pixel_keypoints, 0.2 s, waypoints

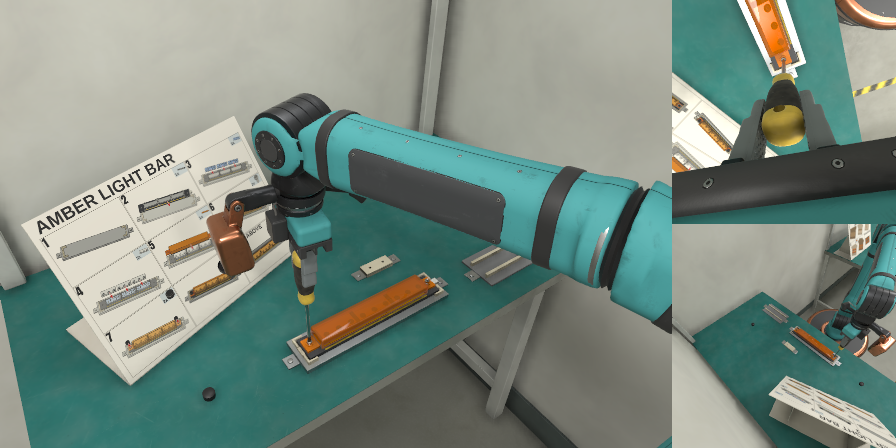R -48 67 769, 1 78 63, 41 57 -71, 31. Camera 732, -1 -78 -63

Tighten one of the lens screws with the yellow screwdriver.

R463470502469552499465581504
